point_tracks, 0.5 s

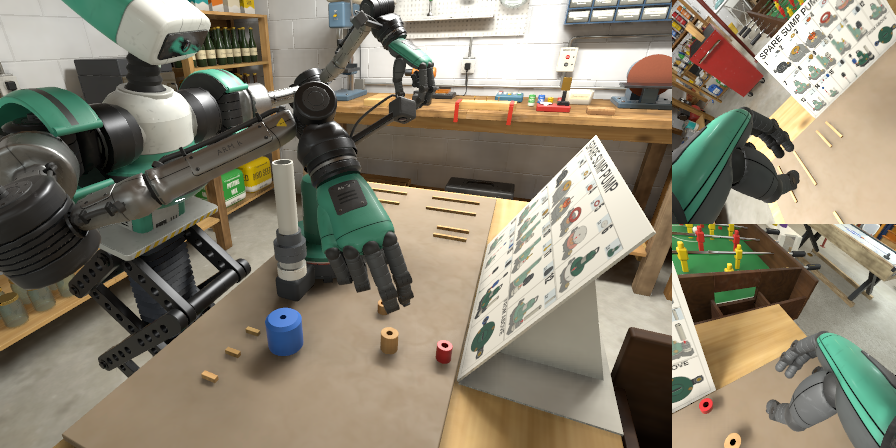R 63 72 448, 31 84 44, 15 41 -90, 36, tips 15 21 124, 24 72 125, 6 72 125, -10 40 66, -22 39 59. L 172 -281 879, 2 90 43, -80 -24 55, 23, tips 15 -28 124, 23 -66 125, 6 -66 125, -10 -40 66, -22 -40 59. Base. Camera 1254, -3 -90 -43
0: (360.4, 194.9, 0.395)
1: (382.4, 271.9, 0.473)
2: (395.6, 298.5, 0.423)
3: (0.015, 0.021, 0.124)
4: (0.024, 0.072, 0.125)
5: (0.006, 0.072, 0.125)
6: (-0.010, 0.040, 0.066)
7: (-0.022, 0.039, 0.059)
10: (413.1, 43.5, 0.827)
11: (401.3, 100.5, 0.890)
12: (418.1, 101.7, 0.867)
13: (0.015, -0.028, 0.124)
14: (0.023, -0.066, 0.125)
15: (0.006, -0.066, 0.125)
16: (-0.010, -0.040, 0.066)
17: (-0.022, -0.040, 0.059)
base: (0.000, 0.000, 0.000)

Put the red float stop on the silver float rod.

0: (404.5, 241.1, 0.481)
1: (437.2, 305.3, 0.538)
2: (434.5, 331.2, 0.490)
3: (0.015, 0.022, 0.124)
7: (-0.021, 0.040, 0.058)
10: (420.4, 41.8, 0.835)
11: (408.0, 98.4, 0.898)
12: (425.5, 99.3, 0.878)
14: (0.023, -0.065, 0.125)
16: (-0.010, -0.040, 0.065)
base: (0.000, 0.000, 0.001)
